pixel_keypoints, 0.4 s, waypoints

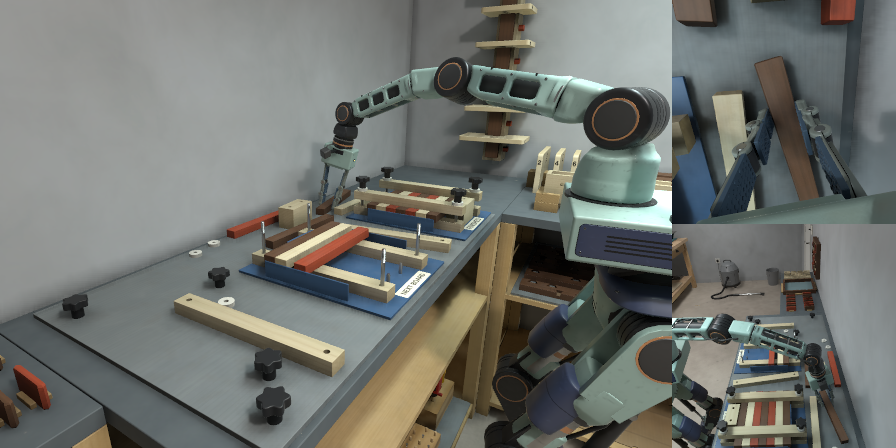R -23 -75 1347, -23 89 39, -91 -34 24, 31. Base. Camera 401, 0 -95 -32

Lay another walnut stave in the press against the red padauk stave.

R503363392496425399490421394 B500500500
